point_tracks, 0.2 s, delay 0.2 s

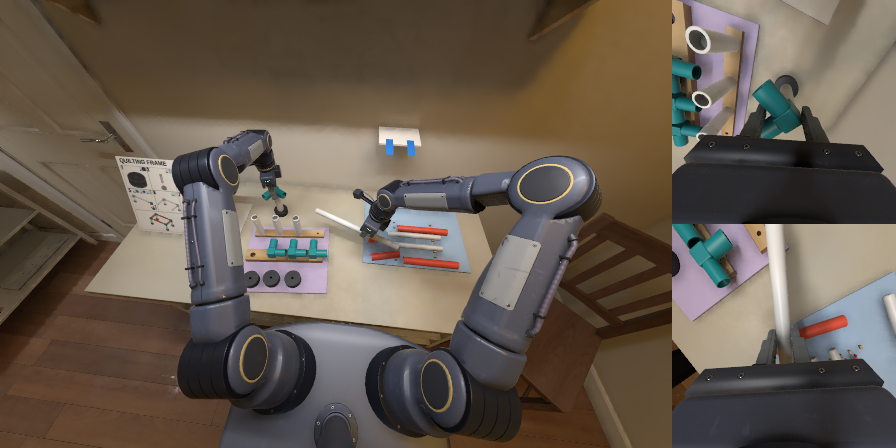R 102 26 789, -23 46 86, 49 -71 51, 20. L -244 -130 884, 0 58 81, -18 -80 57, 50. Base. Camera 780, 0 -59 -81
0: (377.3, 213.6, 0.686)
1: (361.6, 234.5, 0.779)
2: (366.4, 226.4, 0.799)
10: (265.3, 166.2, 0.786)
11: (273.0, 184.0, 0.903)
12: (273.4, 196.6, 0.864)
base: (0.000, 0.000, 0.000)

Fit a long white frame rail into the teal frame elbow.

0: (347.0, 205.0, 0.671)
1: (336.0, 224.7, 0.771)
2: (339.3, 220.8, 0.781)
10: (265.2, 166.2, 0.786)
11: (272.9, 184.8, 0.901)
12: (273.2, 195.7, 0.866)
